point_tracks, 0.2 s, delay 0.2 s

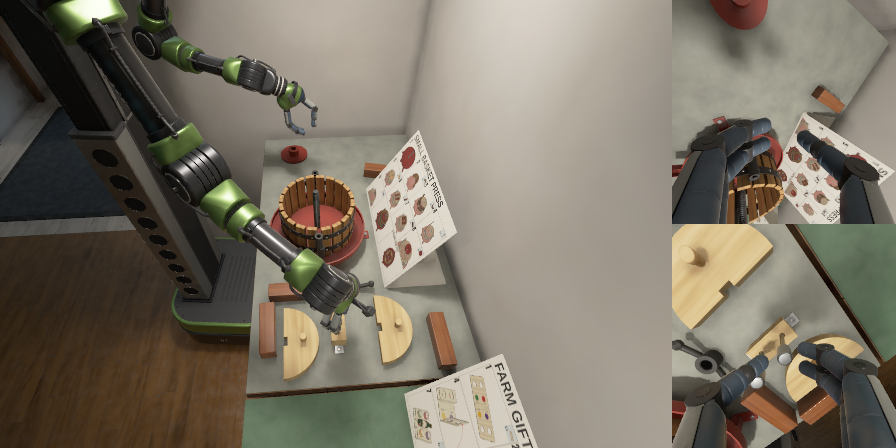R 8 233 873, -6 68 73, -53 60 -60, 31, tips 0 -26 145, 12 23 147, -12 23 147. L -98 -329 1180, 41 64 65, 87 -48 -7, 28, tips 0 23 145, 12 -22 146, -12 -22 146. Base. Camera 950, 1 -63 -78
0: (341.6, 290.5, 0.785)
1: (343.4, 308.8, 0.889)
2: (332.6, 324.5, 0.858)
3: (0.000, -0.026, 0.145)
4: (0.012, 0.023, 0.147)
5: (-0.012, 0.023, 0.147)
10: (288.5, 94.0, 1.102)
11: (312.2, 121.9, 1.178)
12: (299.9, 129.0, 1.181)
13: (0.000, 0.023, 0.145)
14: (0.012, -0.022, 0.146)
15: (-0.012, -0.022, 0.146)
base: (0.000, 0.000, 0.000)

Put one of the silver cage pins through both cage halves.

0: (341.5, 292.4, 0.790)
1: (342.1, 312.2, 0.889)
2: (334.0, 324.0, 0.866)
3: (0.000, -0.019, 0.145)
4: (0.012, 0.015, 0.147)
5: (-0.012, 0.015, 0.147)
10: (288.4, 94.1, 1.102)
11: (312.1, 121.9, 1.178)
12: (299.9, 129.0, 1.182)
13: (0.000, 0.022, 0.145)
